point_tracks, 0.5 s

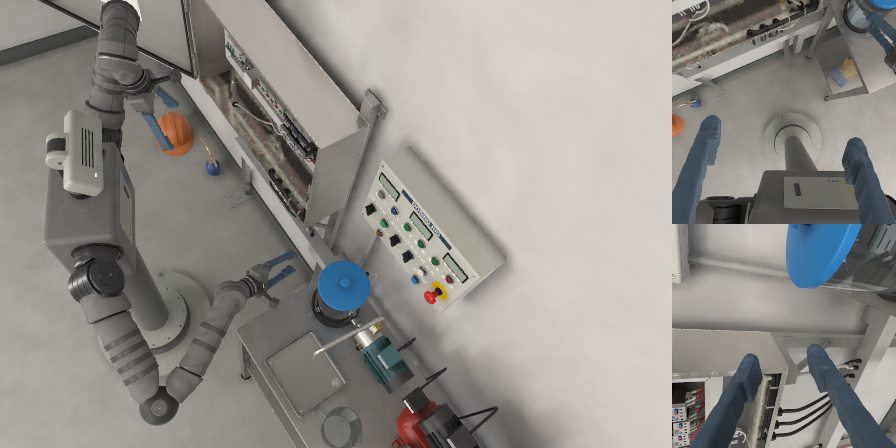R -148 125 1585, 64 -36 68, -16 80 57, 48. L -445 -266 1307, 16 41 90, 4 91 -42, 124. Camera 2525, 15 -46 -88
0: (262.0, 277.4, 1.503)
1: (290.5, 253.4, 1.566)
2: (288.3, 269.3, 1.604)
10: (146.0, 94.7, 1.199)
11: (165.7, 146.3, 1.277)
12: (171.3, 102.1, 1.337)

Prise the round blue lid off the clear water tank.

0: (273.4, 306.1, 1.508)
1: (307.0, 291.9, 1.570)
2: (300.5, 299.9, 1.604)
10: (146.0, 94.7, 1.199)
11: (165.8, 146.2, 1.277)
12: (171.3, 102.1, 1.337)
